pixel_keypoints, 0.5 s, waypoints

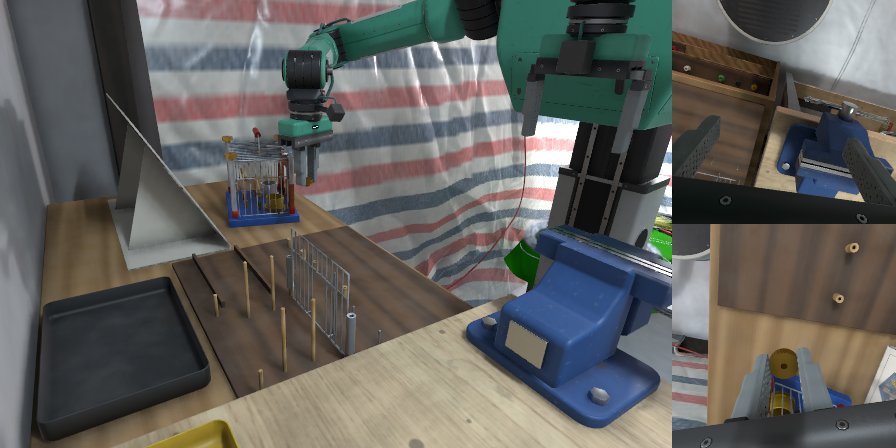R -60 -95 885, -2 92 39, -64 29 -71, 24. L 310 -118 567, -2 92 39, 59 32 -74, 110. Base. Camera 387, 2 -92 -39

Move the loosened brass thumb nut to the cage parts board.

R476405503485491483469490521 L756217500786379500688354500 B500500500
